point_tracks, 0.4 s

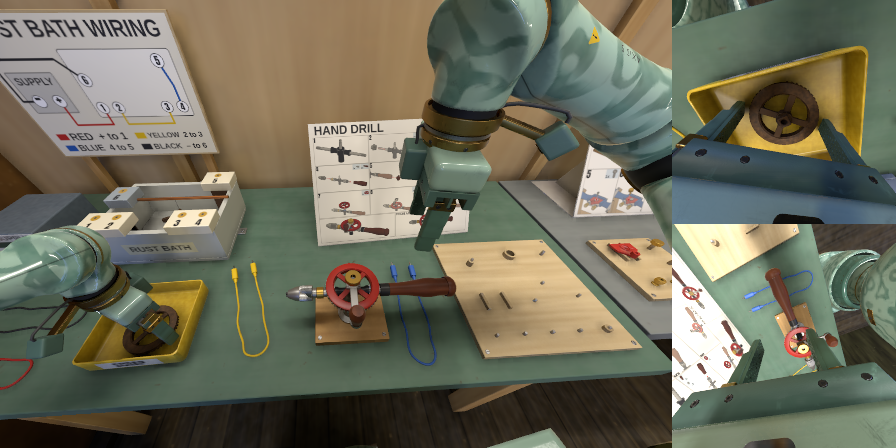R 118 -1 321, -1 72 70, -13 69 -71, 60. L -361 197 449, 0 73 68, -93 -26 27, 104. Base. Head -12 44. Camera 475, 0 -72 -70
0: (450.9, 138.1, 0.238)
1: (416.8, 204.2, 0.350)
2: (424.2, 244.3, 0.293)
10: (106.2, 292.3, 0.367)
11: (125.7, 313.5, 0.465)
12: (171.6, 337.3, 0.432)
base: (0.000, 0.000, 0.000)
head: (-0.201, 0.768)

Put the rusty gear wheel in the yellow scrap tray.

0: (451.1, 138.1, 0.237)
1: (416.9, 204.2, 0.349)
2: (424.2, 244.3, 0.293)
10: (66.5, 261.4, 0.312)
11: (98.0, 292.6, 0.411)
12: (148.4, 318.1, 0.378)
head: (-0.199, 0.768)
